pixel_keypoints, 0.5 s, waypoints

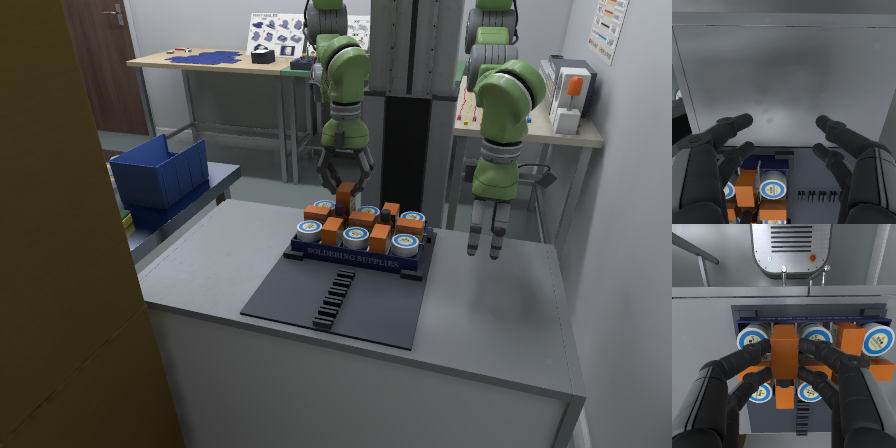R 21 -81 965, 1 87 49, 96 13 -25, 26, tips 19 -20 146, 18 22 146, -18 22 146, -18 -20 146. L 263 23 798, 0 87 50, -31 47 -82, 69, tips 19 43 146, 18 -43 146, -18 -43 147, -18 43 147. Base. Camera 522, -1 -87 -50

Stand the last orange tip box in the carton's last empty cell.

R509388521501464518515467522t500513495i500482493m500483494r500517494 L658425500645539497647499503t500500500i500499500m500500500r500500500 B500500500
